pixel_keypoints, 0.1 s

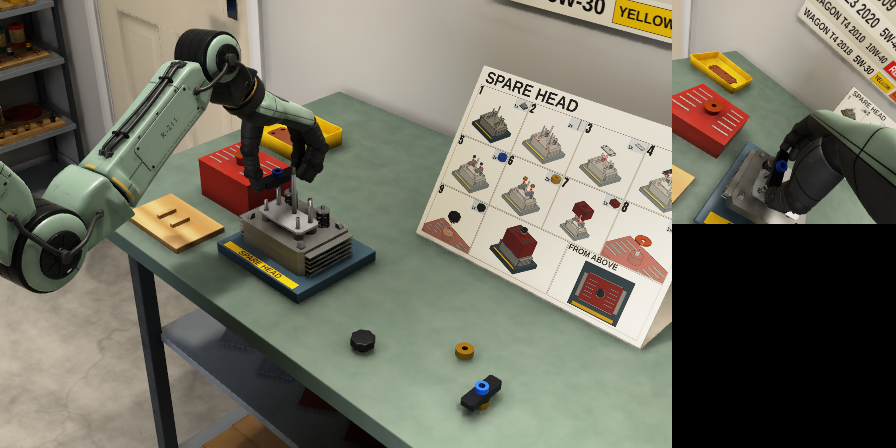R -90 -80 1339, 1 85 53, 75 -36 56, 58, tips 20 16 149, 27 96 150, 5 91 149, -16 88 145. Base. Camera 785, 0 -85 -53

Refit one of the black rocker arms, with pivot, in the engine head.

R439323502427437505458417499t501507500i500492500m500500500r500501500 B500500500
